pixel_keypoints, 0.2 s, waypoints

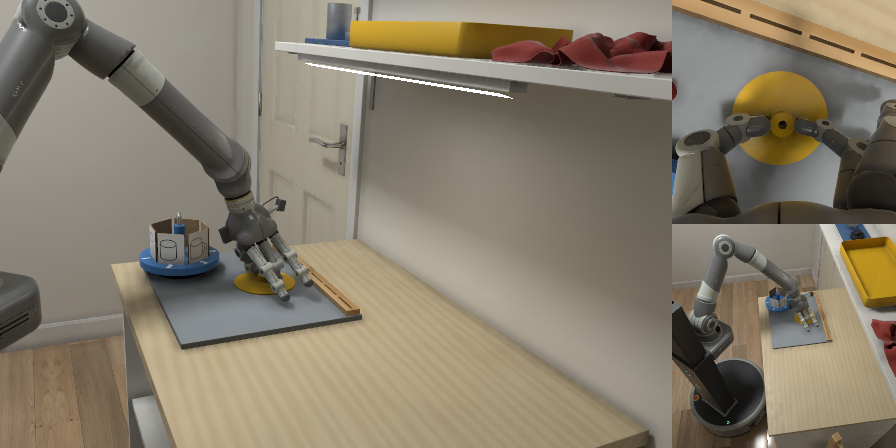R -153 119 1352, 24 88 40, 61 18 -77, 28, tips 0 -29 156, 30 123 159, 0 23 159, -30 122 159. Base. Camera 541, 5 -95 -29

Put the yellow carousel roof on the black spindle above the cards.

R414507500426577495434582505t500506498i500492506m500491495r500492506 B500500500
